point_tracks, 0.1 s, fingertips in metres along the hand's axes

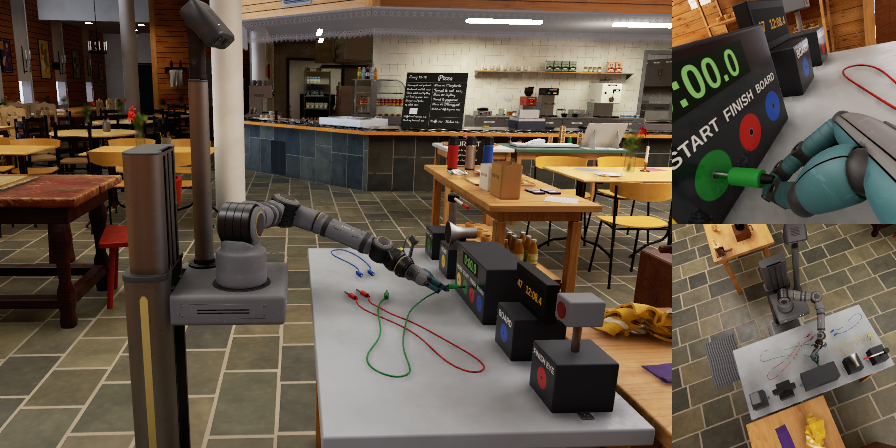R 305 182 1626, 85 49 18, 7 24 -97, 0, tips 13 36 104, 16 42 105, 5 38 53. Base. Camera 588, 2 -97 -23
0: (408.4, 267.6, 1.605)
1: (443.1, 286.9, 1.636)
2: (444.8, 289.3, 1.616)
3 thumb: (0.013, 0.036, 0.104)
4 index: (0.016, 0.042, 0.105)
5 middle: (0.005, 0.038, 0.053)
base: (0.000, 0.000, 0.000)

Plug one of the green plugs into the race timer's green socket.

0: (409.2, 266.1, 1.605)
1: (443.9, 285.3, 1.636)
2: (445.6, 287.7, 1.617)
3 thumb: (0.014, 0.044, 0.101)
4 index: (0.016, 0.033, 0.101)
5 middle: (0.005, 0.037, 0.053)
